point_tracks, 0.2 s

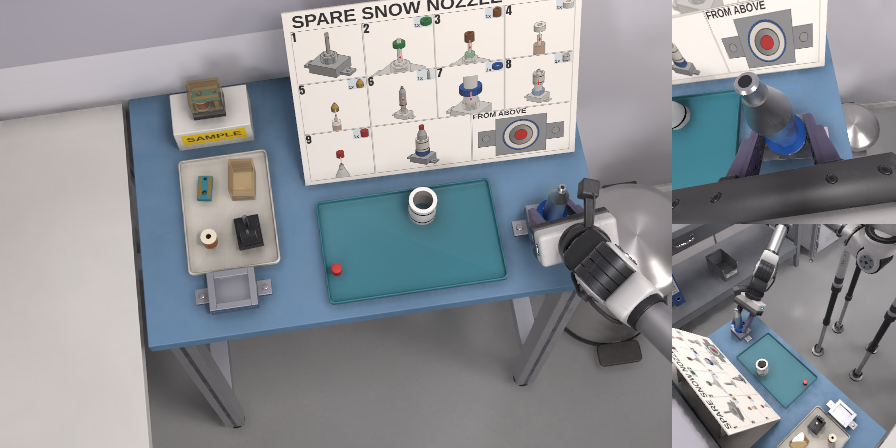R 319 -17 1653, -14 -36 92, 97 -25 5, 44. Camera 2465, -4 -35 -94
0: (579.0, 242.2, 1.543)
1: (530.4, 217.0, 1.652)
2: (572.1, 206.1, 1.655)

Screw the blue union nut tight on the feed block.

0: (571.8, 243.8, 1.541)
1: (533.4, 214.6, 1.652)
2: (569.8, 210.0, 1.653)
